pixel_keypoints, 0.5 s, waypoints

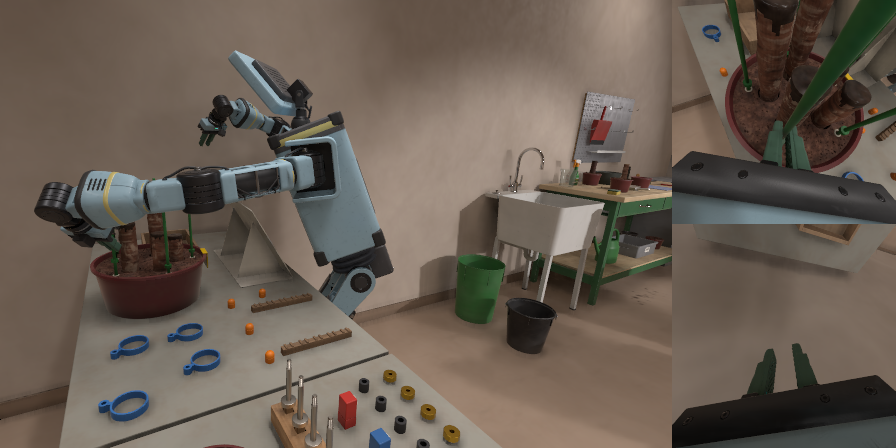R -595 -367 1669, -56 63 54, -57 18 -80, 24. L -602 59 997, 8 51 86, 99 8 -13, 7. Base. Camera 1301, 4 -97 -25

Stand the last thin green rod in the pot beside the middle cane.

R379347500 L250510506283543506276543505
